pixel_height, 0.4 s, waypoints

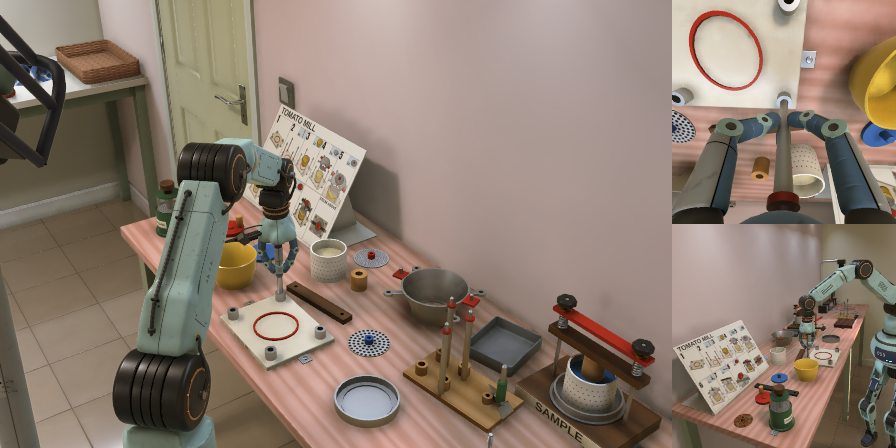R -139 942 1460, 0 100 0, -12 0 99, 10, tips 0 -13 145, 11 6 146, -12 6 146. Base. Camera 1043, 0 49 87, 100 0 0

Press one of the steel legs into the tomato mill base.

R278272089499500500503t500495500i504502500m496503500 B500500500
